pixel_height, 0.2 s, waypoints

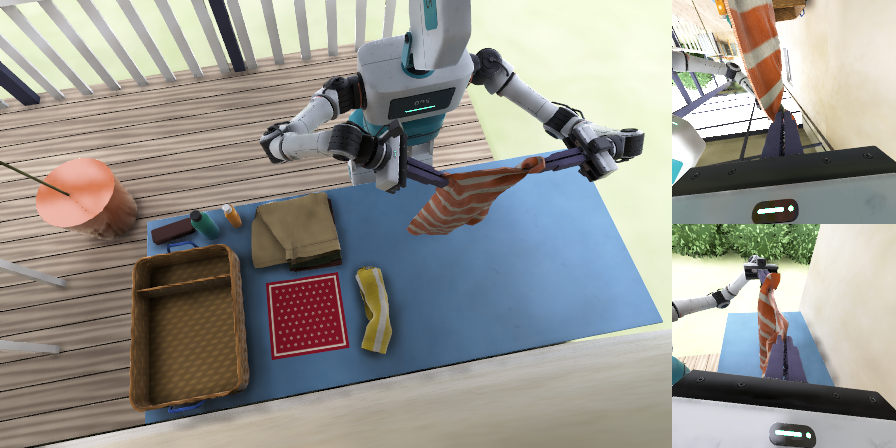R 222 766 413, 86 50 -8, -9 0 -100, 3. L 460 773 452, -95 -12 -30, 30 0 -95, 3. Base. Camera 1296, -3 93 37, 100 3 0

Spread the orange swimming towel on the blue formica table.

R440180530499500500497 L541166522500500500497 B500500500
